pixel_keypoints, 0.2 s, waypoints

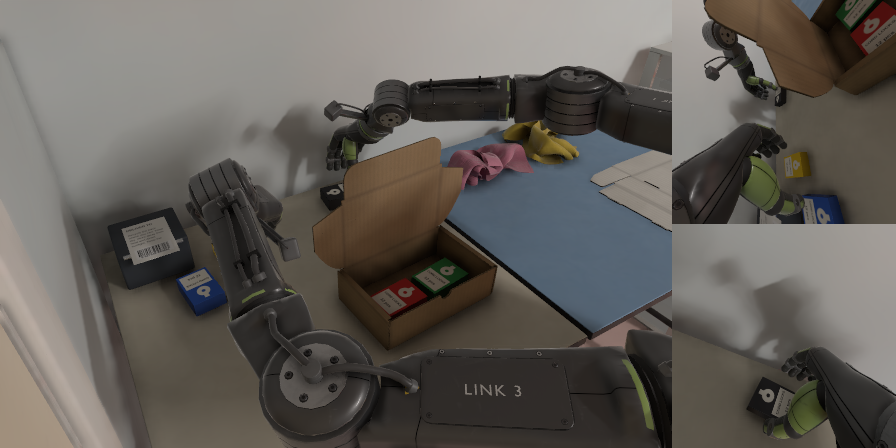R 9 -104 1078, -19 84 51, -36 -54 76, 72, tips 15 4 125, 21 91 125, 4 90 126, -13 91 122, -28 93 108. L -140 30 825, -37 57 73, -52 52 -68, 69, tips 15 -4 125, 21 -88 126, 4 -89 125, -12 -89 122, -27 -88 110. Base. Camera 616, -3 -81 -59

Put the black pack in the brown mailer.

R515348504512445501494412506t500500500i500500500m500500500r500500500l500500500 L432457500392551498430503502t500500500i500501500m500500500r500501500l499496499 B500500500
